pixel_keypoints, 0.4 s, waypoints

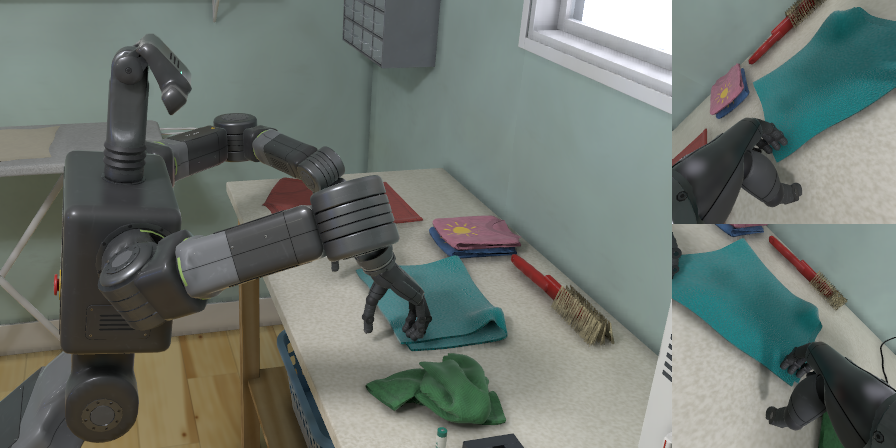R 94 183 1452, -20 92 35, 94 8 34, 60, tips 15 9 124, 21 84 126, 4 84 126, -13 85 121, -27 87 109. L 36 87 1667, -20 91 35, -94 -7 -33, 60, tips 15 -9 124, 21 -84 125, 4 -84 126, -12 -85 122, -28 -87 110. Base. Camera 1638, 3 -91 -40

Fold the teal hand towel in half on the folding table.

R567563500530652500574655501t500500500i499501500m500500500l499500500 L529483500497562500536566501t500500500i500499500m500500500r500500500l500500500
